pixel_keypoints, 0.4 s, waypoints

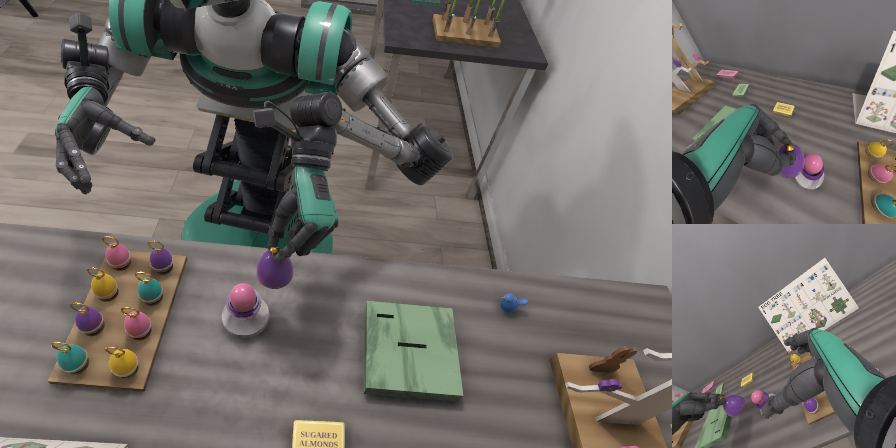R -340 -103 692, 75 66 -3, -56 60 -58, 96, tips 15 -12 123, 21 106 124, 4 106 125, -13 107 122, -28 104 102. L -87 42 691, -55 74 40, -56 -68 48, 5, tips 16 -30 125, 17 -54 126, 7 -44 66, -10 -42 59, -22 -41 53. Camera 750, 9 -63 -77

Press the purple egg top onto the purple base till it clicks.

R226325500 L477452494433534493440547496t501494499i501506498m500500501r500500500l500500500
